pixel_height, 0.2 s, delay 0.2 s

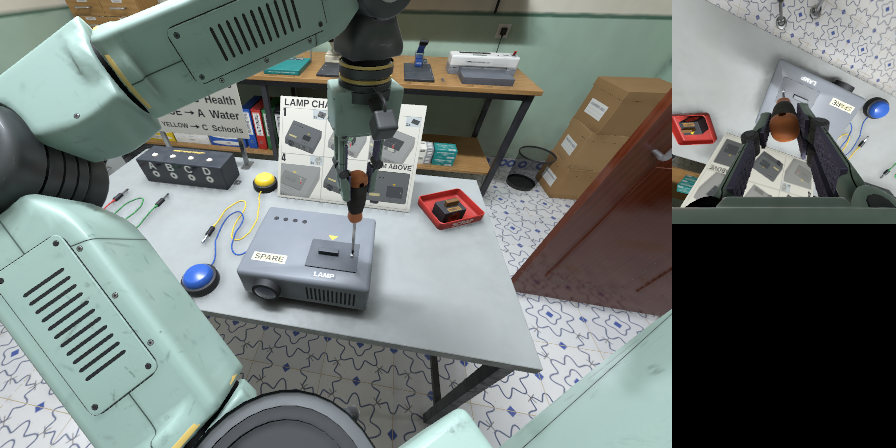R 34 250 346, 0 100 0, -97 0 -23, 32. Base. Head -27 45. Camera 541, 0 71 71, 100 0 0

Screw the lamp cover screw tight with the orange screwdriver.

R357182290500389500469
